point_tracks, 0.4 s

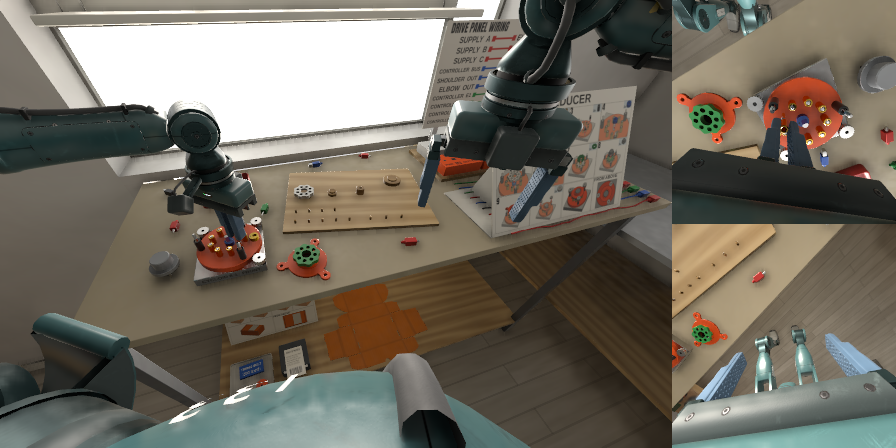R 181 -28 330, 0 73 68, 97 18 -19, 110. L -200 15 486, 0 73 68, -92 -27 28, 11. Base. Camera 424, 0 -73 -68
0: (512.9, 109.7, 0.248)
1: (419.2, 195.0, 0.342)
2: (522.0, 210.6, 0.318)
10: (214.4, 179.2, 0.404)
11: (228.4, 228.5, 0.491)
12: (240.9, 232.8, 0.482)
base: (0.000, 0.000, 0.000)

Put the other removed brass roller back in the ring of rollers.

0: (513.0, 109.7, 0.248)
1: (419.3, 195.0, 0.342)
2: (522.0, 210.6, 0.318)
10: (215.3, 180.6, 0.406)
11: (229.8, 229.7, 0.491)
12: (241.1, 233.5, 0.483)
